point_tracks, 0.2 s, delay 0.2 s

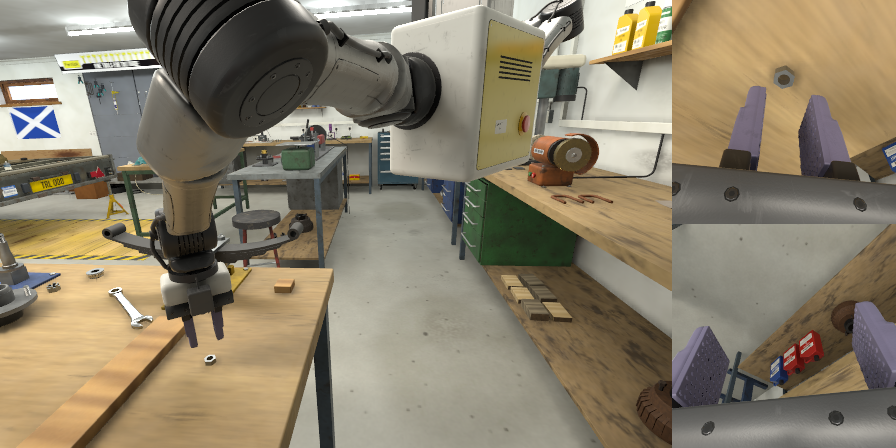R 383 -343 1180, 4 95 30, 72 -24 65, 94. L -211 173 546, 4 95 30, 88 -17 43, 28. Base. Camera 383, -4 -95 -30
0: (447.0, 87.5, 1.144)
1: (436.3, 125.3, 1.143)
2: (453.0, 123.7, 1.217)
10: (191.7, 261.8, 0.510)
11: (219.6, 325.6, 0.557)
12: (188.2, 334.9, 0.536)
base: (0.000, 0.000, 0.000)

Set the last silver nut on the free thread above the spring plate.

0: (447.0, 87.5, 1.144)
1: (436.2, 125.3, 1.143)
2: (452.9, 123.7, 1.217)
10: (192.4, 266.3, 0.512)
11: (220.1, 329.5, 0.559)
12: (188.9, 338.9, 0.538)
